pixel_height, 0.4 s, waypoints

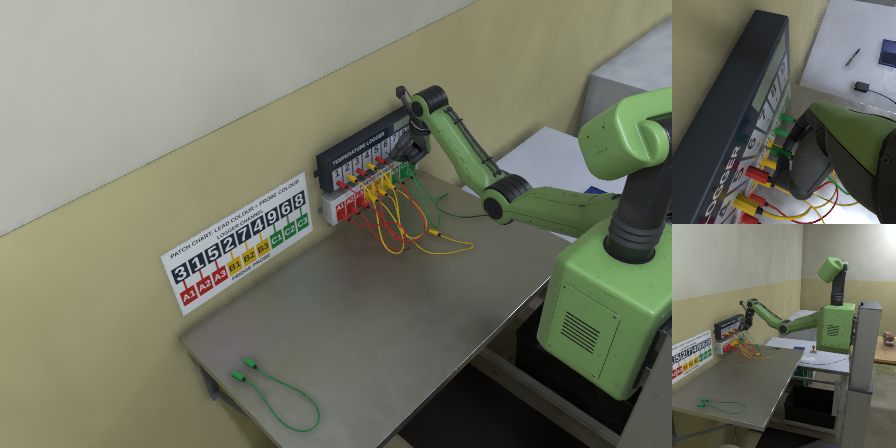R 85 854 1242, -67 74 -7, 57 57 59, 1, tips 19 35 106, 18 57 108, 6 45 62, -10 44 55. Base. Camera 1030, -5 65 76, 100 8 0

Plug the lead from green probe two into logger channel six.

R392160176500500500499t501511495i502489494m500500500r500500500 B500500500
